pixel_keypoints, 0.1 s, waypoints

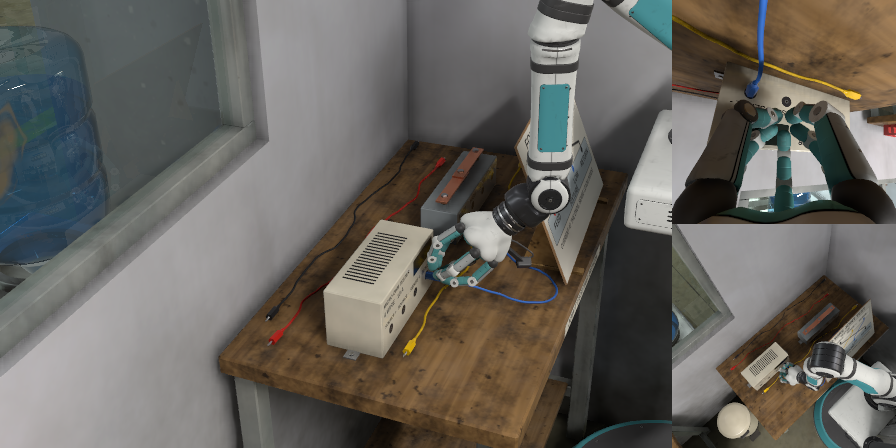R 192 84 1757, -69 58 44, -59 -9 -80, 16, tips 0 -17 145, 16 -5 144, 9 13 144, -9 13 144, -15 -5 144. Base. Camera 1069, -5 -86 -51

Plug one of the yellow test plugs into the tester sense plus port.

R646518491599579483594579489t500502499i496501498m498497499r502497499l503501498 B501501500
